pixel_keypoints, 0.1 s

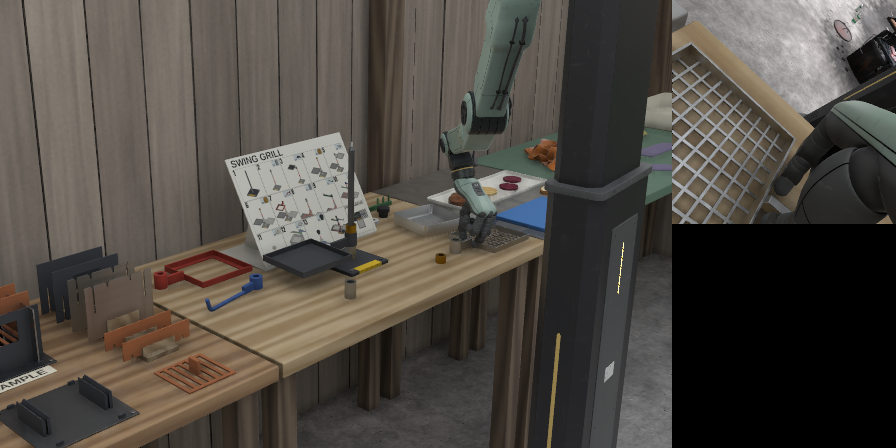R 363 39 2496, -24 90 37, 68 43 -59, 9, tips 20 35 149, 21 74 151, 8 53 89, -14 48 80. Base. Camera 887, 0 -94 -33

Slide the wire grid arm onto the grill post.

R645462500629519499635524501t500505500i501494500m500500500r500500500 B500500500
